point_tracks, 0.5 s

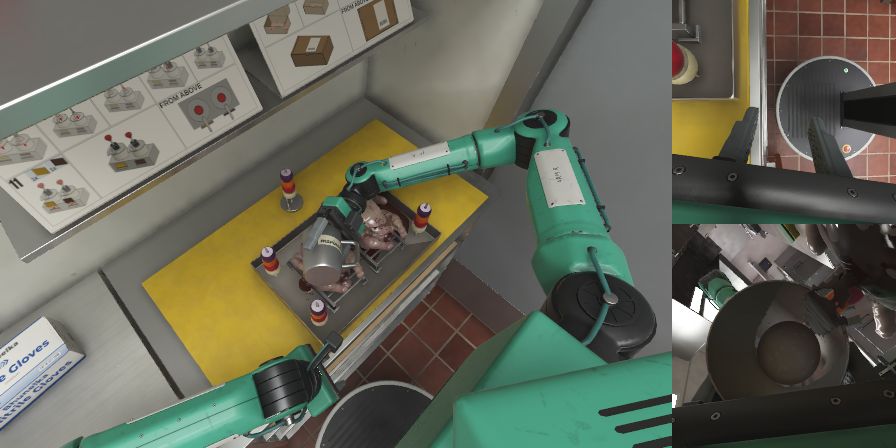R -29 69 739, -45 81 -38, 52 58 63, 82. L -10 302 711, 36 26 90, 56 71 -43, 49. Base. Camera 856, 0 -52 -86
0: (346.0, 210.2, 0.784)
1: (307.6, 242.3, 0.707)
2: (333.7, 267.4, 0.771)
10: (304.4, 379.3, 0.603)
11: (339.8, 386.6, 0.696)
12: (321.1, 356.2, 0.726)
base: (0.000, 0.000, 0.000)

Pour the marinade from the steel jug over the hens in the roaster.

0: (346.8, 210.1, 0.789)
1: (309.9, 241.0, 0.711)
2: (333.6, 265.8, 0.766)
10: (304.6, 379.3, 0.603)
11: (339.9, 386.5, 0.696)
12: (321.2, 356.1, 0.726)
